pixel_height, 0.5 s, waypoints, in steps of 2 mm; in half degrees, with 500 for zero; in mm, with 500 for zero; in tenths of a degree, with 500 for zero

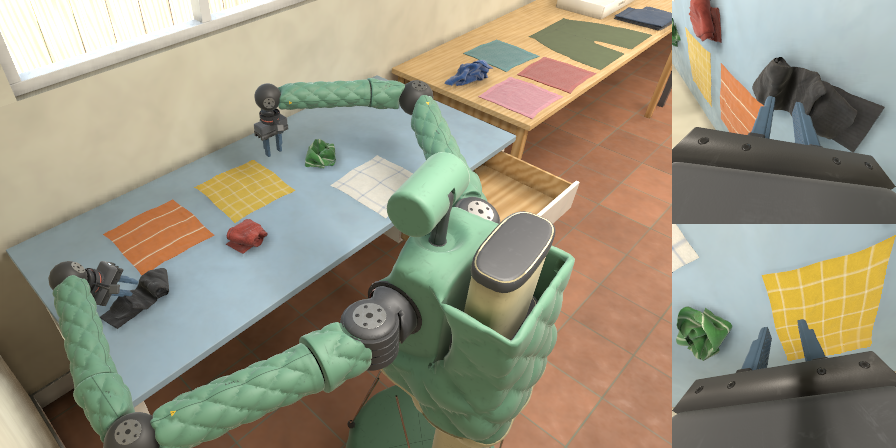R -230 1066 1614, 0 100 1, -76 1 -66, 38. L -600 1153 1048, 40 74 53, -45 67 -59, 26. Base. Camera 2031, -1 66 75, 100 1 0

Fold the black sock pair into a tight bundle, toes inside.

R273149482500500500500 L130277451476508521505 B500500500
